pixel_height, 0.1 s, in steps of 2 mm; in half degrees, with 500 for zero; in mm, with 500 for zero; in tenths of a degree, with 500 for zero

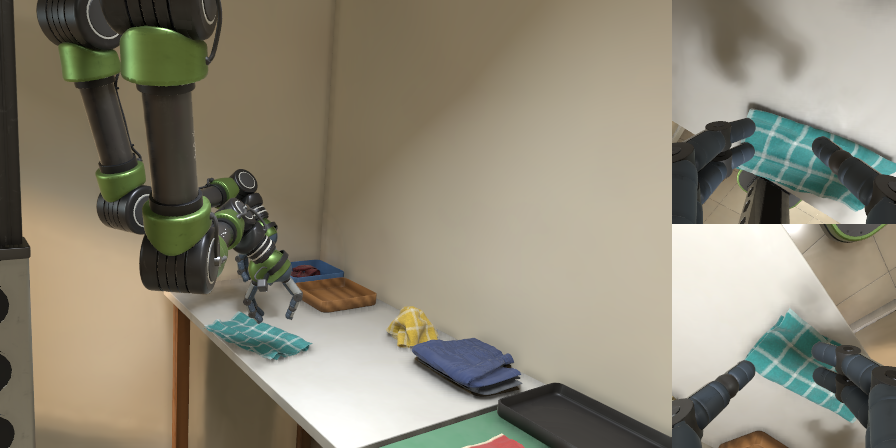R -106 465 1261, 10 97 23, -100 9 2, 47, tips 0 -33 145, 12 31 147, -12 32 146. L -169 456 1495, 0 100 1, 91 0 -42, 47, tips 0 33 145, 12 -32 146, -12 -32 147. Base. Camera 1376, 1 20 98, 100 -6 0

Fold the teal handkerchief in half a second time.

R273311457501502500501t500500500i500500499m500500500 L259275462500504500501t500500500i500500500m500500500 B500500500
